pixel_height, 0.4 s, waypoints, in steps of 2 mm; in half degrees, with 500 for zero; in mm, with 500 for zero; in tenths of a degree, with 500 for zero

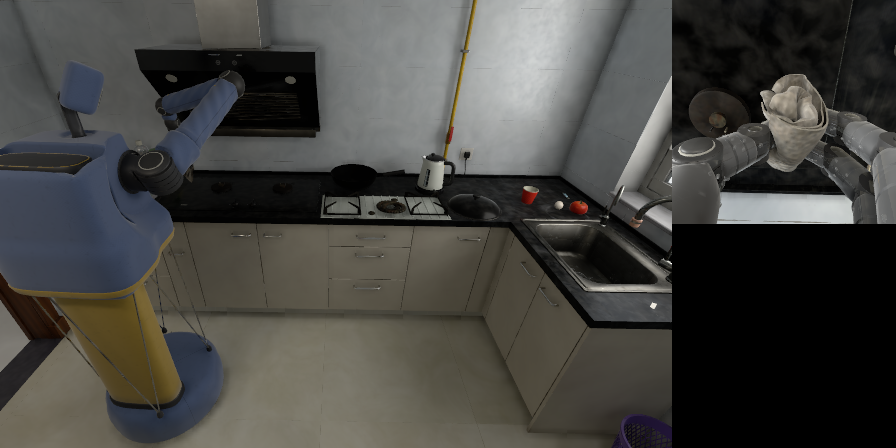R -856 735 1821, 1 98 20, -100 0 5, 16, tips 0 -10 176, 15 31 177, -15 25 178. Base. Camera 1754, 1 53 85, 100 -1 0

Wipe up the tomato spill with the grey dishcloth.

R187164510500500500484t500506497i500497499m500492497 B500629492
